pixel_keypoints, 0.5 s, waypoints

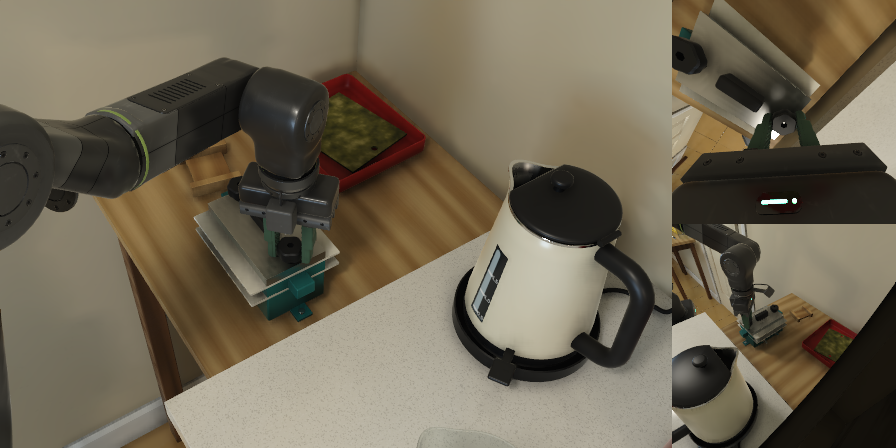R -58 31 964, -3 68 73, 97 19 -14, 33. Camera 838, 3 -68 -73

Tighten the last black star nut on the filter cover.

R452437500430529501478545499
